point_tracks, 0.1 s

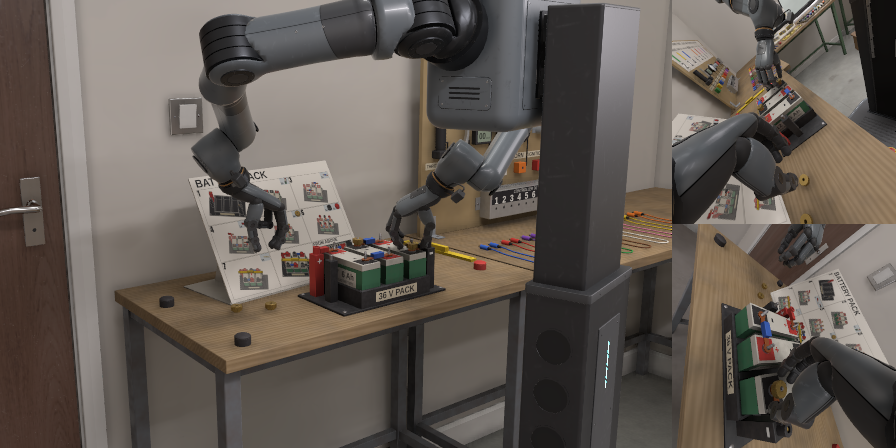R 171 40 1728, 6 88 48, -99 -2 15, 36, tips 16 20 123, 26 73 124, 6 74 125, -15 73 121. L -143 40 1580, 0 98 22, -80 13 -58, 25, tips 16 -26 124, 25 -68 124, 6 -67 124, -13 -40 67. Base. Camera 538, 0 -98 -22
0: (410.4, 192.9, 1.670)
1: (423.5, 240.8, 1.723)
2: (398.3, 240.2, 1.732)
3: (0.016, 0.020, 0.123)
4: (0.026, 0.073, 0.124)
5: (0.006, 0.074, 0.125)
6: (-0.015, 0.073, 0.121)
10: (264.2, 185.2, 1.554)
11: (256.0, 244.3, 1.567)
12: (274.8, 241.0, 1.593)
13: (0.016, -0.026, 0.124)
14: (0.025, -0.068, 0.124)
15: (0.006, -0.067, 0.124)
16: (-0.013, -0.040, 0.067)
base: (0.000, 0.000, 0.000)

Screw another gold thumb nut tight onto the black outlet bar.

0: (410.6, 193.0, 1.670)
1: (423.4, 241.0, 1.723)
2: (398.0, 240.3, 1.732)
4: (0.026, 0.073, 0.125)
6: (-0.015, 0.074, 0.121)
10: (264.2, 185.1, 1.553)
11: (255.9, 244.3, 1.566)
12: (274.8, 241.0, 1.593)
13: (0.017, -0.025, 0.123)
14: (0.026, -0.068, 0.124)
